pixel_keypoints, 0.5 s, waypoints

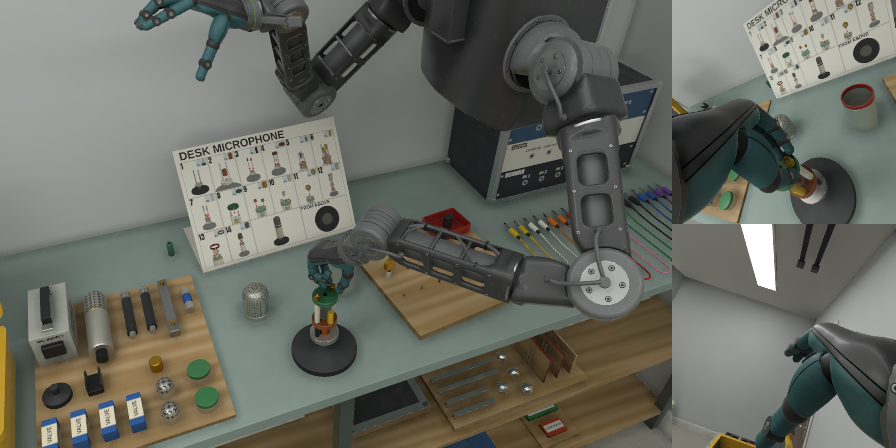R -258 -280 960, -58 81 -12, -57 -51 -64, 96, tips 15 -12 123, 21 106 124, 4 106 125, -13 107 122. L -6 119 1179, -1 79 62, 78 39 -48, 17, tips 15 -31 124, 24 -63 125, 6 -63 125, -10 -40 66. Base. Camera 1009, 2 -78 -62

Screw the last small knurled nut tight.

R384155500365275500312200500t500500500 L496517499505584513485591486t500500501i500500500m500500500r500500500 B500500500
